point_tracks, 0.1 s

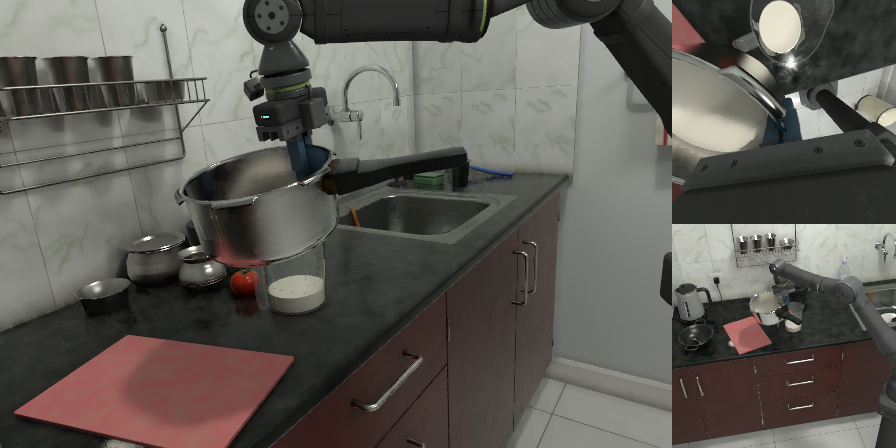R -43 -67 712, 17 90 39, 55 -42 72, 3. Camera 528, -8 -96 -28
0: (288.8, 95.4, 0.665)
1: (301.3, 180.4, 0.704)
2: (310.5, 174.9, 0.720)

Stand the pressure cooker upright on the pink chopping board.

0: (278.0, 103.7, 0.647)
1: (290.1, 191.4, 0.681)
2: (300.1, 186.9, 0.694)
